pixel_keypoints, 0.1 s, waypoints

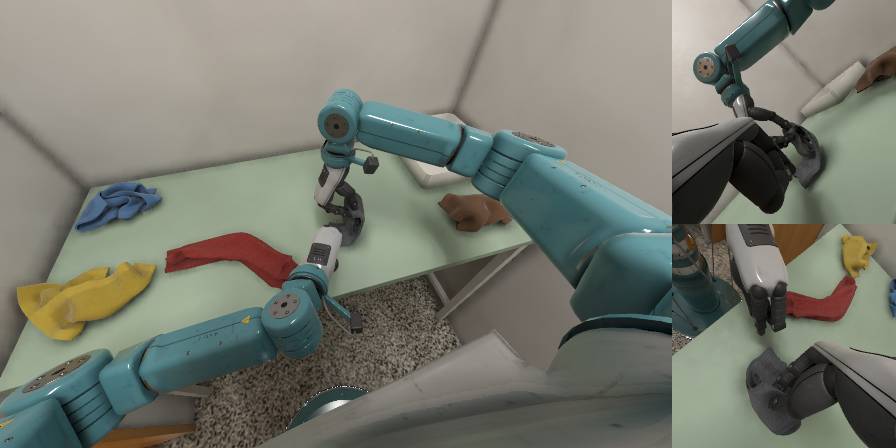R 30 -35 568, 53 41 74, -81 50 30, 4, tips 14 34 125, 22 53 126, 4 55 125. L -4 50 524, 11 9 99, -16 98 -8, 0, tips 21 -44 80, 17 -47 124, 6 -44 75. Base. Head -22 52. Camera 1306, 0 -61 -79

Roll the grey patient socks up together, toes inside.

R480436497514474499508479496t503524491i498485493m501493497 L489534499496541499498527499t500500500i500500500m499500501 E501500
